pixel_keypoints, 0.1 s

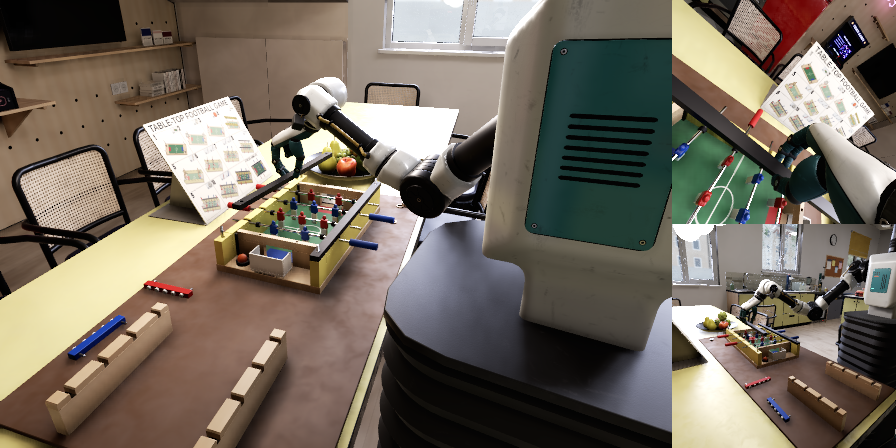R -114 -128 1080, 4 84 55, -91 -20 37, 15, tips 15 31 124, 24 61 125, 7 61 126, -10 43 56, -22 42 51. Base. Camera 1286, 0 -90 -45

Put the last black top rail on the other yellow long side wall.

R449351494457421498449420493t502519494i498491497m499491496r500500500l500500500 B500500500
